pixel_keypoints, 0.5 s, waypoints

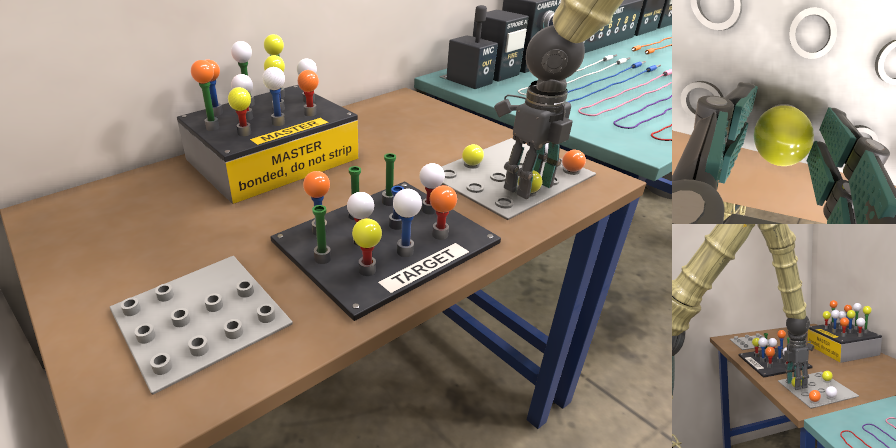R 358 -81 964, 4 83 56, 83 -34 45, 54. Camera 514, -4 -83 -56

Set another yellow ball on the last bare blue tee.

R703342499682439505700426494
